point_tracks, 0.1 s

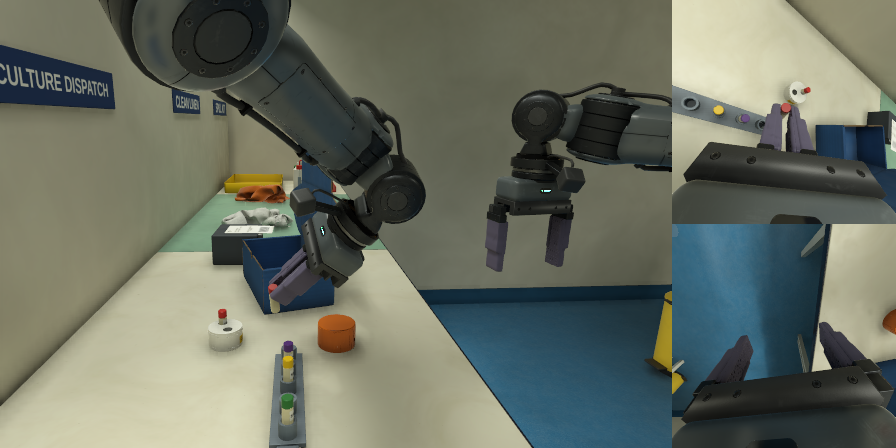R 285 53 665, -2 97 23, -97 4 -25, 94. L -74 90 612, -70 64 32, -19 -60 78, 12. Base. Camera 346, 2 -97 -23
0: (533.6, 178.6, 0.638)
1: (556.0, 255.6, 0.680)
2: (490.9, 260.4, 0.651)
10: (342.3, 233.0, 0.574)
11: (280.5, 279.9, 0.625)
12: (282.8, 296.4, 0.600)
base: (0.000, 0.000, 0.000)

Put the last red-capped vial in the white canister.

0: (533.4, 178.6, 0.638)
1: (555.8, 255.6, 0.680)
2: (490.8, 260.3, 0.651)
10: (330.7, 231.4, 0.588)
11: (275.3, 279.1, 0.643)
12: (270.3, 289.5, 0.616)
